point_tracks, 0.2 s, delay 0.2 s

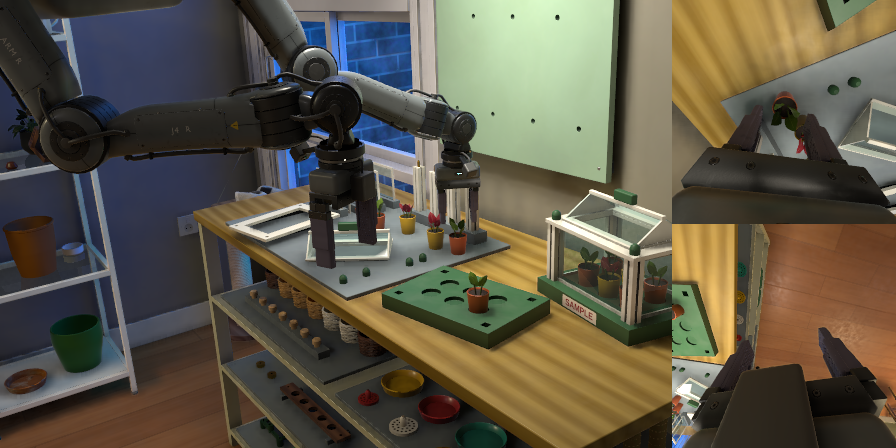R 16 33 1077, 7 94 32, -59 30 -75, 94. L 277 -17 1680, 7 94 32, -100 6 4, 58. Base. Camera 643, -7 -94 -32
0: (340.3, 165.8, 1.038)
1: (368.0, 233.5, 1.120)
2: (322.7, 259.0, 1.034)
10: (456.0, 164.4, 1.641)
11: (439.8, 216.7, 1.682)
12: (474.3, 214.6, 1.678)
base: (0.000, 0.000, 0.000)

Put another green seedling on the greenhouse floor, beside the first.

10: (456.1, 182.0, 1.653)
11: (440.1, 232.6, 1.700)
12: (474.7, 232.1, 1.685)
